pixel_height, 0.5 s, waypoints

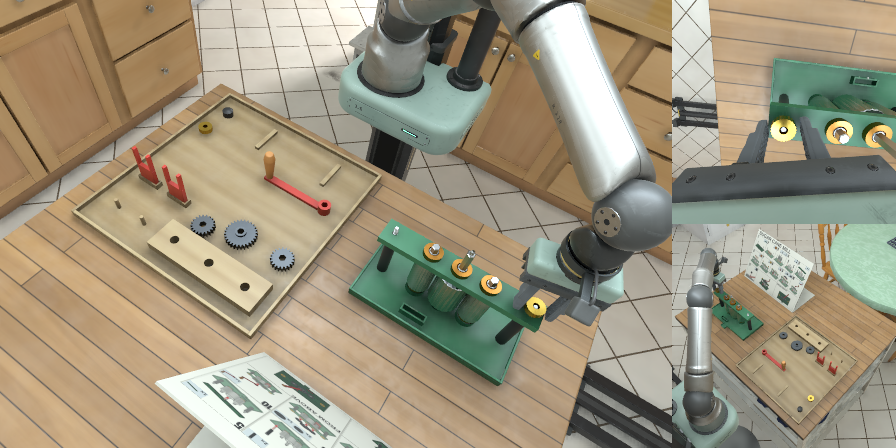R 357 573 286, 0 100 -1, -93 0 36, 38. Base. Camera 718, 8 81 58, 99 -10 0

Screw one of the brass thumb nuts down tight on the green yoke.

R535305145501368501500 B500500500
